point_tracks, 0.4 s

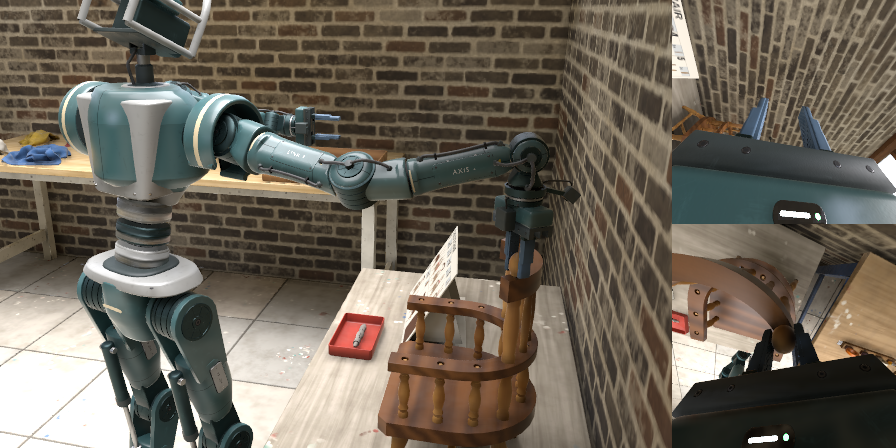R 324 77 1145, 0 95 32, 33 30 -90, 29. L 0 -286 1903, 96 9 -28, 0 -95 -32, 44. Base. Camera 965, 0 -95 -32
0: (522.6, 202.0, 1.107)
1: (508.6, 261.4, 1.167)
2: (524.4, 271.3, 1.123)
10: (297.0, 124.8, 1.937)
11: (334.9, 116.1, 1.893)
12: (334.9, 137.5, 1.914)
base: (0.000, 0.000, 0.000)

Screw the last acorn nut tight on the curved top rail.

0: (522.7, 201.4, 1.107)
1: (504.2, 260.3, 1.169)
2: (529.2, 271.2, 1.121)
10: (297.0, 124.8, 1.937)
11: (334.8, 116.0, 1.893)
12: (334.9, 137.4, 1.913)
